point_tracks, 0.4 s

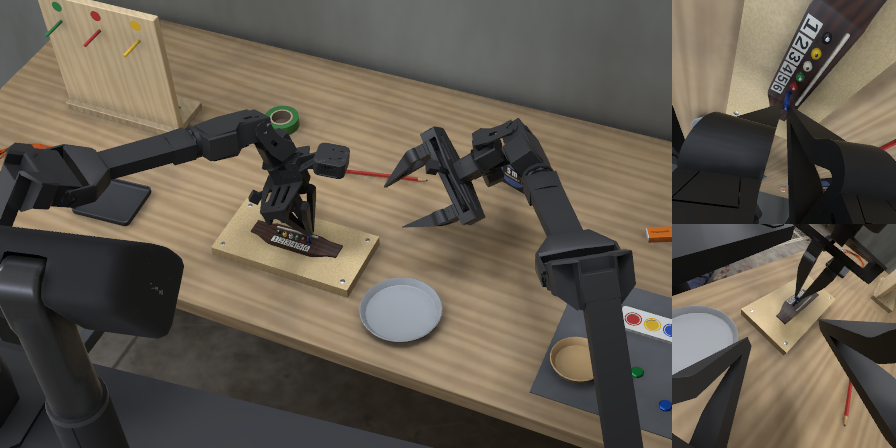R 98 -31 1675, -79 44 41, -40 -90 20, 66. L -41 6 1737, 37 73 58, 23 -67 70, 6. Camera 1314, -8 -69 -72
0: (468.4, 165.2, 1.626)
1: (412.5, 228.2, 1.667)
2: (389.1, 177.1, 1.684)
10: (277.7, 168.6, 1.668)
11: (310.5, 221.6, 1.746)
12: (306.5, 232.7, 1.728)

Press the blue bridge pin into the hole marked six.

0: (468.5, 165.2, 1.625)
1: (412.5, 228.2, 1.667)
2: (389.1, 177.1, 1.684)
10: (278.0, 170.0, 1.670)
11: (310.3, 224.0, 1.746)
12: (307.2, 232.7, 1.732)
